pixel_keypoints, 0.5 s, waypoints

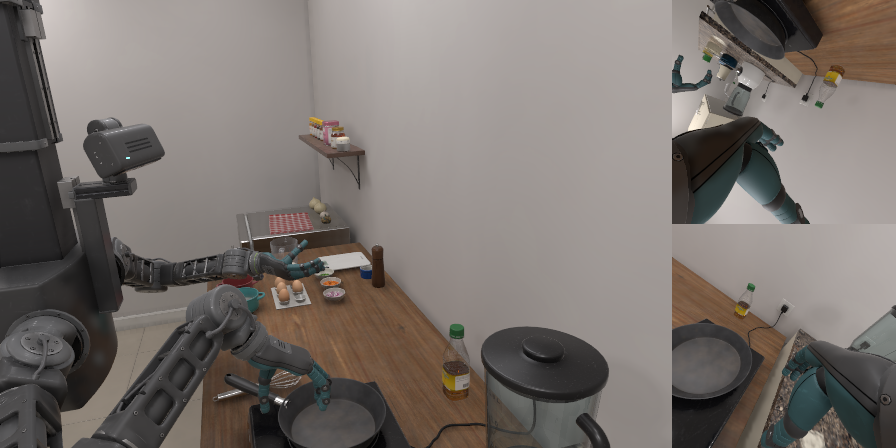R -75 307 831, 5 95 30, 98 -11 19, 80, tips 15 -1 125, 21 93 126, 4 94 126, -13 95 122. L -66 86 1315, 87 -47 16, -42 -51 75, 96, tips 15 12 123, 21 -106 124, 4 -106 125, -13 -107 122. Base. Camera 827, -5 -95 -30

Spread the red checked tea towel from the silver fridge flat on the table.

R450670500t500501500i500500500m500500500r500500500 L434577504465575537480599530t500500500 B500500500
